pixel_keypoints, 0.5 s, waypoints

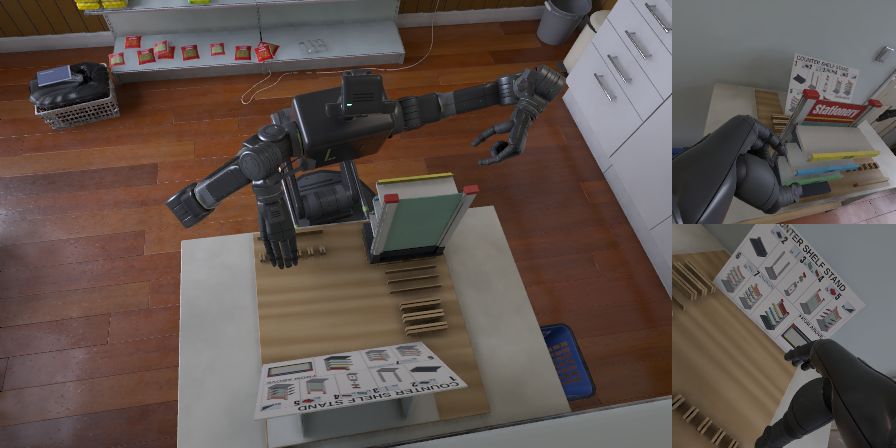R -122 42 1049, -4 48 87, 32 84 -45, 96, tips 15 -12 123, 21 106 124, 4 106 125, -13 107 122, -28 104 102. L 367 -183 1091, -82 36 44, -20 -91 37, 24, tips 15 -20 125, 15 -74 126, 7 -43 73, -10 -39 65, -22 -40 59. Base. Camera 1981, 4 -48 -88

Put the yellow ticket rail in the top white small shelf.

R446488500443495500456555500t500500500 L697346503646367504652391501t500500500i500500500m500499501r500499501l500500500 B500500500
